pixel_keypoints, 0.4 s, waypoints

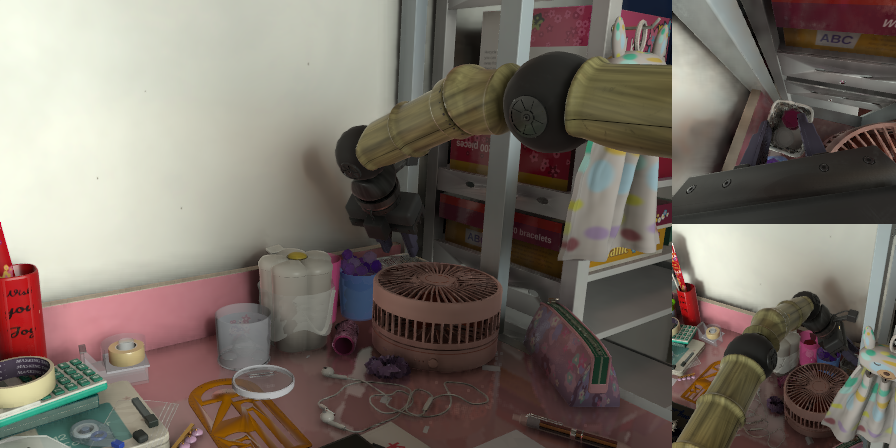R 106 37 1032, 31 62 72, 86 13 -49, 37. Camera 394, 2 -97 -24

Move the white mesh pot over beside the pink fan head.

R543485507548543509579552508
